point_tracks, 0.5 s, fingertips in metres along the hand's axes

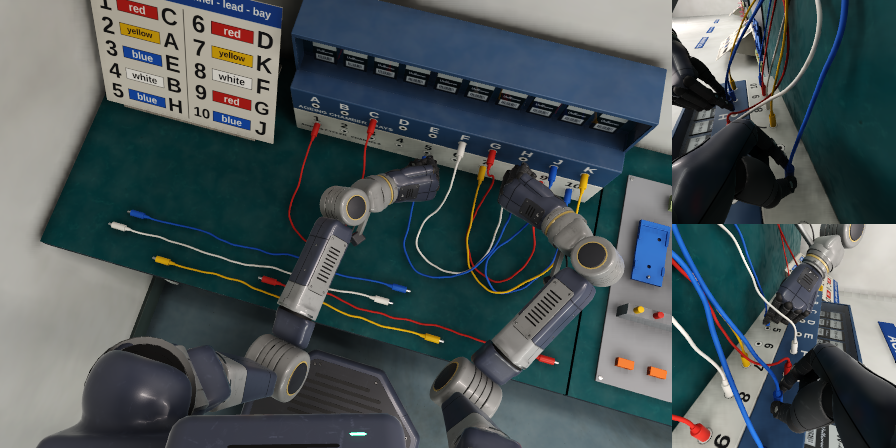R 339 -88 1082, 22 -61 76, -96 -28 5, 2, tips 14 34 125, 17 57 126, 6 45 64, -10 42 57, -22 41 52. L 175 -117 1176, 25 -60 76, -96 -25 12, 1, tips 14 -36 124, 16 -58 126, 6 -45 64, -10 -43 57, -22 -41 52. Base. Camera 1148, -1 -28 -96
0: (520.2, 214.3, 0.991)
1: (524.5, 176.9, 1.081)
2: (512.9, 173.6, 1.082)
3 thumb: (0.014, 0.034, 0.125)
4 index: (0.017, 0.057, 0.126)
5 middle: (0.006, 0.045, 0.064)
6 ring: (-0.010, 0.042, 0.057)
7 little: (-0.022, 0.041, 0.052)
10: (412.8, 199.0, 1.085)
11: (416.9, 163.6, 1.177)
12: (427.1, 166.2, 1.174)
13 thumb: (0.014, -0.036, 0.124)
14 index: (0.016, -0.058, 0.126)
15 middle: (0.006, -0.045, 0.064)
16 ring: (-0.010, -0.043, 0.057)
17 little: (-0.022, -0.041, 0.052)
base: (0.000, 0.000, 0.000)

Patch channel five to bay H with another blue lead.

0: (520.3, 214.3, 0.991)
1: (524.0, 176.7, 1.081)
2: (513.4, 173.8, 1.082)
3 thumb: (0.016, 0.044, 0.122)
4 index: (0.017, 0.048, 0.124)
5 middle: (0.006, 0.045, 0.063)
6 ring: (-0.010, 0.043, 0.057)
7 little: (-0.021, 0.041, 0.053)
10: (413.0, 195.8, 1.087)
11: (417.8, 160.9, 1.179)
12: (427.5, 163.3, 1.176)
13 thumb: (0.016, -0.048, 0.120)
14 index: (0.018, -0.046, 0.122)
15 middle: (0.006, -0.045, 0.063)
16 ring: (-0.010, -0.043, 0.056)
17 little: (-0.021, -0.041, 0.052)
